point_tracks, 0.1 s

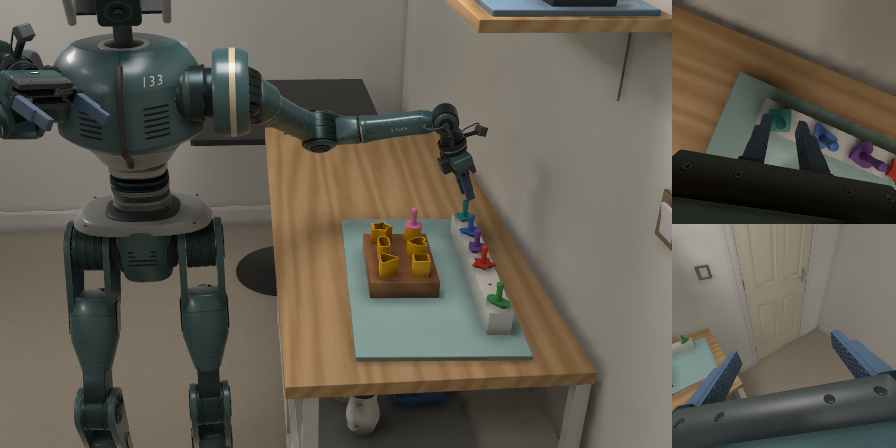R -409 -164 1303, 78 54 -32, -47 17 -86, 110. L 325 -80 2066, 32 80 50, 24 44 -86, 30. Base. Camera 1797, 2 -89 -45
0: (23.7, 81.4, 1.341)
1: (103.6, 116.3, 1.359)
2: (41.6, 121.0, 1.246)
10: (453.7, 149.9, 2.006)
11: (469.6, 195.0, 2.044)
12: (462.1, 186.7, 2.087)
base: (0.000, 0.000, 0.000)

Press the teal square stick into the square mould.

0: (23.5, 81.5, 1.341)
1: (103.4, 116.4, 1.359)
2: (41.3, 121.1, 1.246)
10: (454.8, 152.8, 2.012)
11: (470.9, 197.5, 2.051)
12: (463.4, 189.2, 2.094)
